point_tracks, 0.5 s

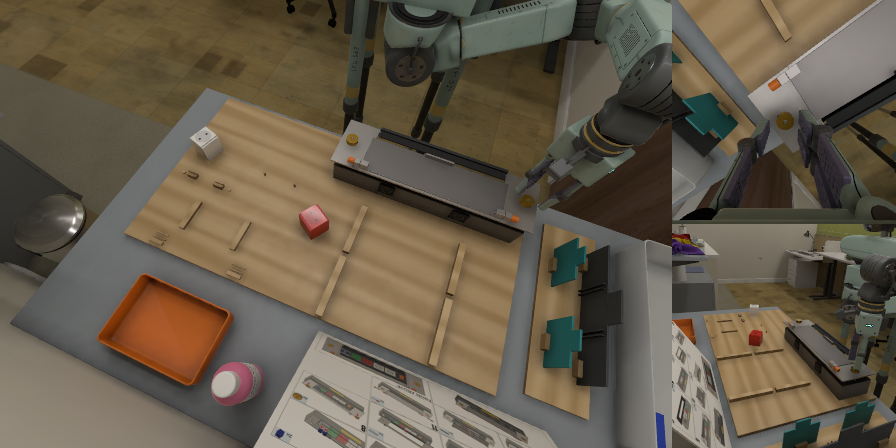R 378 -59 586, -4 43 90, -54 -77 34, 36. Base. Camera 624, 4 -42 -90
0: (586.8, 150.5, 0.478)
1: (549.5, 202.7, 0.577)
2: (526.6, 180.4, 0.596)
base: (0.000, 0.000, 0.000)

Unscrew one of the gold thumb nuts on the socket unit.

0: (574.5, 159.6, 0.500)
1: (540.6, 208.3, 0.599)
2: (518.8, 186.6, 0.618)
